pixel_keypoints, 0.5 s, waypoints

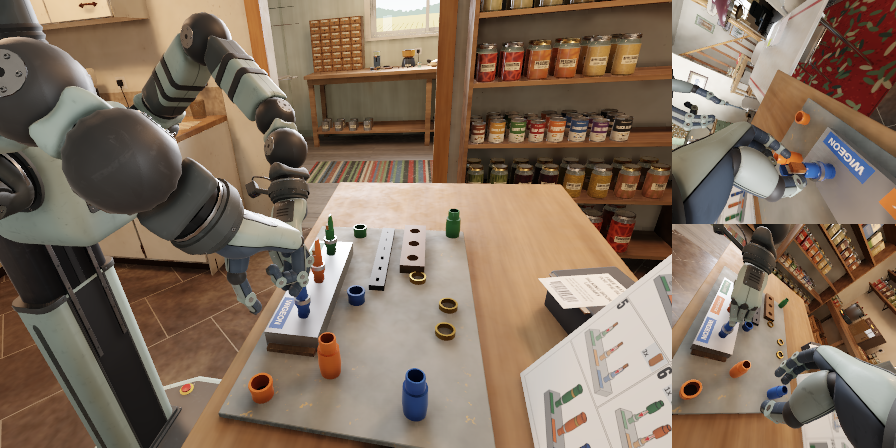R -68 75 398, 6 88 47, 74 -36 57, 31, tips 12 18 104, 20 61 105, 5 62 105, -9 34 55. L -66 79 600, 27 88 40, 20 -45 87, 15, tips 12 -20 105, 12 -59 106, 5 -36 61, -8 -34 56. Base. Camera 460, -8 -89 -45

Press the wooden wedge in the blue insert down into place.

R417448500413622497457586503t500500500i500499500m500500500r500500500 L429462481459553487451574479t500500500i500500500m500500502r500500500 B500500500
